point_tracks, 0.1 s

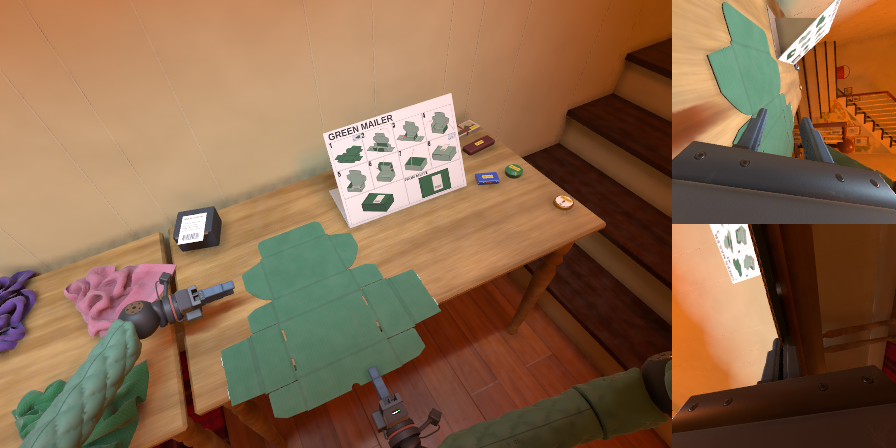R 88 348 857, -38 -67 64, 11 66 74, 3. L -272 164 935, 87 -28 41, 28 -39 -87, 46. Base. Camera 1659, -11 -66 -75
0: (397.8, 424.9, 0.780)
1: (372.5, 370.7, 0.849)
2: (372.8, 374.1, 0.866)
10: (178.4, 305.0, 0.886)
11: (228.2, 284.4, 0.906)
12: (227.4, 290.6, 0.964)
base: (0.000, 0.000, 0.000)

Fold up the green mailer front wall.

0: (402.1, 432.1, 0.770)
1: (376.0, 376.8, 0.839)
2: (376.2, 379.9, 0.855)
10: (178.4, 304.9, 0.886)
11: (228.2, 284.4, 0.906)
12: (227.4, 290.6, 0.964)
